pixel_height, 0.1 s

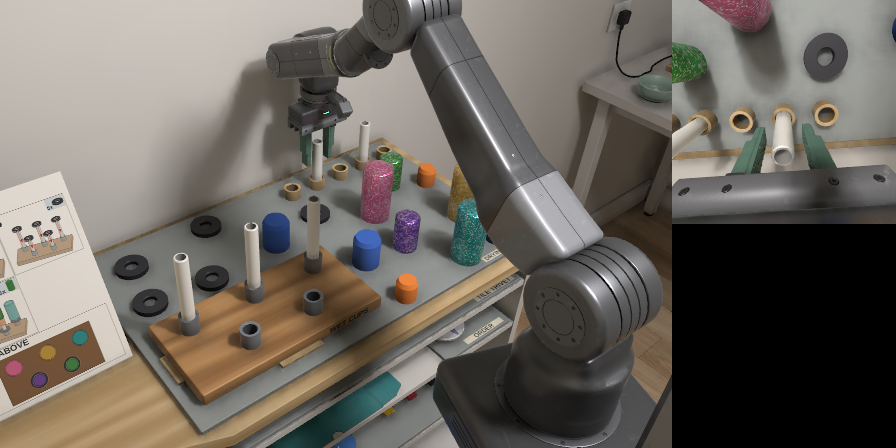R -13 754 1188, 0 100 0, -78 0 -63, 41. Base. Camera 839, 2 62 79, 100 -3 0

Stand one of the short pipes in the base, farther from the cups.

R316154085500500500460 B500500500
